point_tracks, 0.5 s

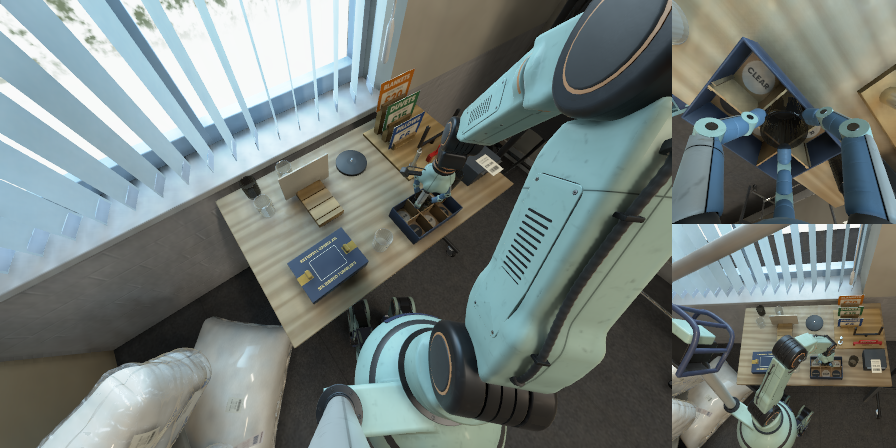R 277 -82 714, 0 43 90, 62 -71 34, 47, tips 0 -31 146, 27 16 146, -28 17 146. Base. Camera 691, 0 -42 -91
0: (437.6, 173.6, 0.605)
1: (416.7, 204.5, 0.702)
2: (427.1, 190.4, 0.725)
3: (0.000, -0.031, 0.146)
4: (0.027, 0.016, 0.146)
5: (-0.028, 0.017, 0.146)
base: (0.000, 0.000, 0.000)

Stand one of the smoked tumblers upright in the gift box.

0: (437.5, 173.5, 0.606)
1: (415.3, 206.4, 0.700)
2: (428.3, 188.5, 0.728)
3: (0.000, -0.044, 0.147)
4: (0.037, 0.022, 0.147)
5: (-0.039, 0.022, 0.146)
